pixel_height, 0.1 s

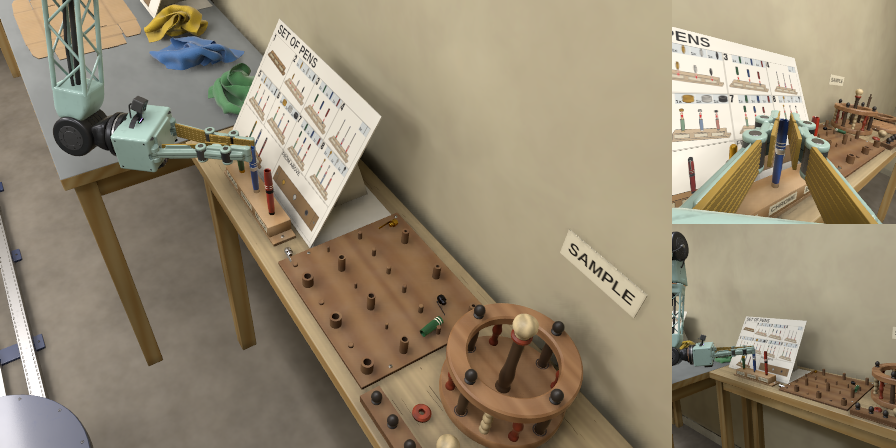R -187 732 938, 98 0 -19, -19 0 -98, 14. Camera 869, 0 71 71, 100 0 0

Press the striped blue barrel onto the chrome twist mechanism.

R241148135500500500510
